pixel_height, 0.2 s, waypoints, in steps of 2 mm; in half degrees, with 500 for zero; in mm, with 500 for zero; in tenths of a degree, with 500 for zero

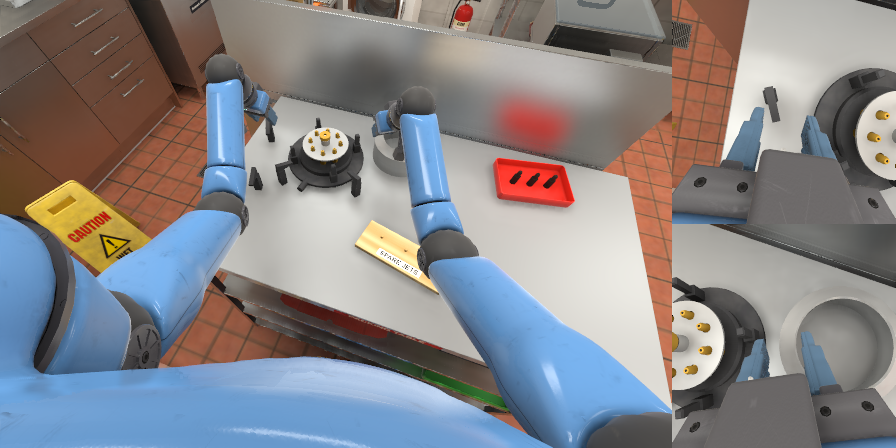R 133 581 657, -15 80 58, 97 0 24, 38. L -205 580 706, 15 88 45, 95 0 -32, 44. Base. Camera 1606, 0 86 51, 100 0 0

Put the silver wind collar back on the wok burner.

L255115513508486498500 B500500500
